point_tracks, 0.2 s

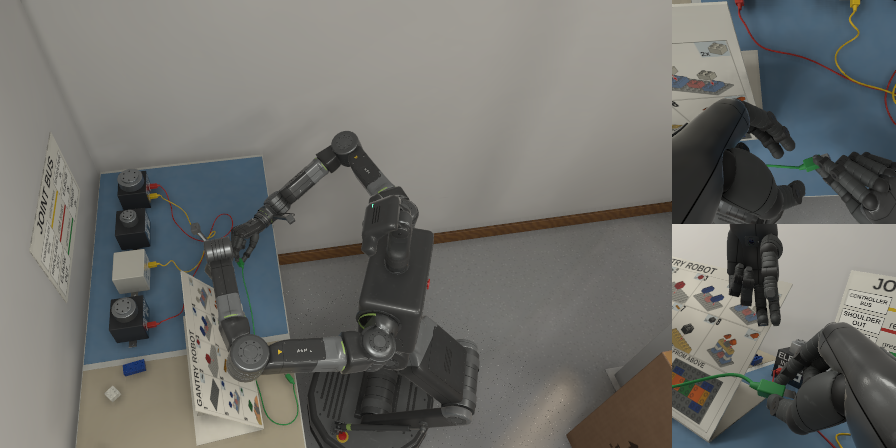R -310 112 1811, -28 96 9, -65 -12 -75, 2, tips 15 35 124, 16 58 125, 7 45 63, -10 42 56, -22 41 51. L -326 113 1709, 32 -12 94, 64 -70 -31, 31, tips 15 -24 124, 23 -70 125, 7 -70 125, -10 -40 66, -22 -39 60. Base. Camera 1652, 3 -61 -79
0: (249.2, 222.1, 1.800)
1: (241.8, 257.9, 1.819)
2: (236.6, 257.3, 1.803)
3: (0.015, 0.035, 0.124)
4: (0.016, 0.058, 0.125)
5: (0.007, 0.045, 0.063)
6: (-0.010, 0.042, 0.056)
7: (-0.022, 0.041, 0.051)
10: (206.8, 267.5, 1.597)
11: (232.9, 254.2, 1.701)
12: (223.2, 265.7, 1.717)
13: (0.015, -0.024, 0.124)
14: (0.023, -0.070, 0.125)
15: (0.007, -0.070, 0.125)
16: (-0.010, -0.040, 0.066)
17: (-0.022, -0.039, 0.060)
base: (0.000, 0.000, 0.000)

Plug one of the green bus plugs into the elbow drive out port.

0: (247.3, 213.5, 1.818)
1: (238.9, 249.1, 1.831)
2: (234.4, 248.4, 1.815)
3: (0.017, 0.053, 0.117)
4: (0.019, 0.039, 0.117)
5: (0.007, 0.044, 0.063)
7: (-0.021, 0.041, 0.051)
10: (205.7, 262.3, 1.610)
11: (232.3, 249.6, 1.714)
12: (222.8, 261.0, 1.730)
13: (0.015, -0.023, 0.124)
14: (0.024, -0.069, 0.125)
15: (0.006, -0.070, 0.125)
17: (-0.021, -0.039, 0.059)
